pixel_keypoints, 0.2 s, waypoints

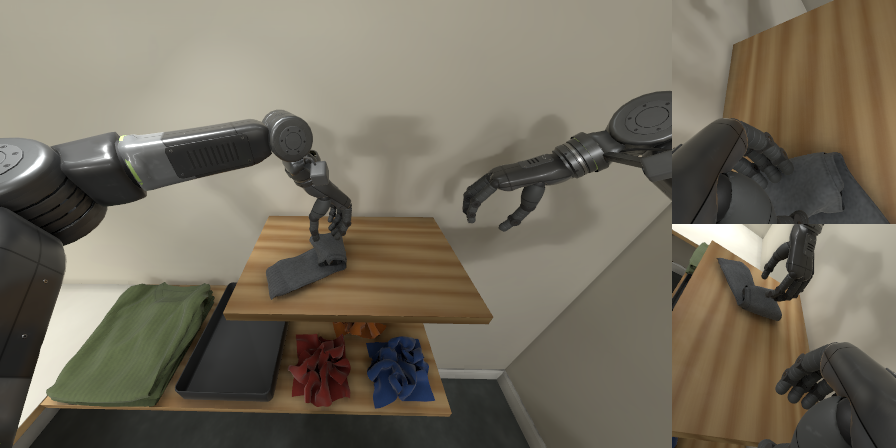R 301 -8 441, -12 78 62, -93 -31 20, 44, tips 15 17 125, 21 77 125, 4 76 126, -12 77 122, -28 79 109. L -20 23 494, -19 85 48, -87 9 -49, 35, tips 15 -22 124, 21 -72 126, 4 -72 125, -13 -72 122, -27 -74 109. Base. Head 0 35. Camera 707, 0 -81 -58

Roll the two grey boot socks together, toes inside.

R689406501670500497631485501t500500500i499499500m500500500r500500500l501501500 L512433520487509517511506520t500501500i500500500m500500500r500500500l499501500 B500500500
